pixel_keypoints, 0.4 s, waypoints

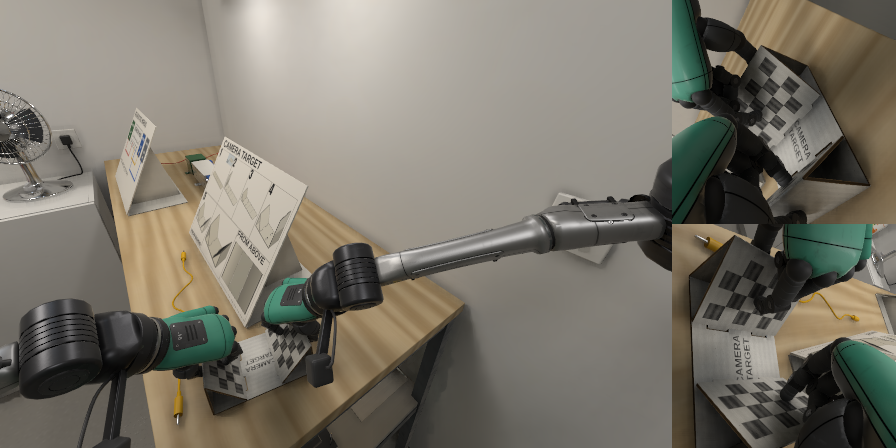R -72 190 478, 4 68 73, -97 -15 20, 24, tips 14 20 124, 15 75 125, 6 44 66, -10 41 59, -22 40 53. L -189 219 429, -21 65 73, -85 25 -47, 11, tips 15 -29 124, 15 -65 125, 6 -45 62, -11 -43 56, -22 -42 51. Base. Camera 457, 3 -86 -51

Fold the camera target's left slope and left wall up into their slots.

R450612520470665518455660512t502506500i501492500m500500501r500500501l500500500 L369673517373718517386709505t502481495i503516495m500499500r500500500l500500500 B500500500
